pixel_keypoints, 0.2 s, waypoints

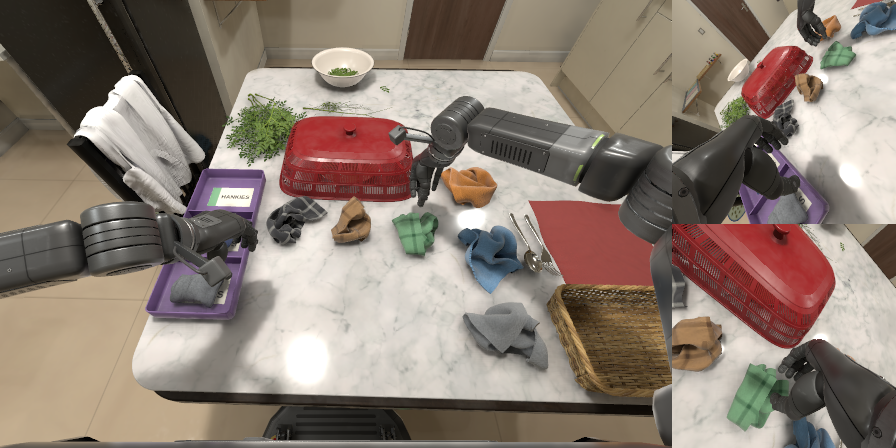R 199 -66 712, 0 85 52, 0 -52 86, 32, tips 15 24 124, 21 70 125, 4 70 125, -12 71 122, -28 73 109. L -178 63 537, 0 60 80, -43 72 -54, 50, tips 15 -14 125, 21 -79 125, 4 -79 125, -13 -80 121, -27 -82 109. Base. Head 0 52. Camera 643, 0 -59 -81

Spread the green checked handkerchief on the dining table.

R590386486585468484579451493t500500500i500500500m500500500r500501500l500501500 L379495484388580485413530490t500500500i500499500m500501500r500500500l500500500 B498500500 E499500
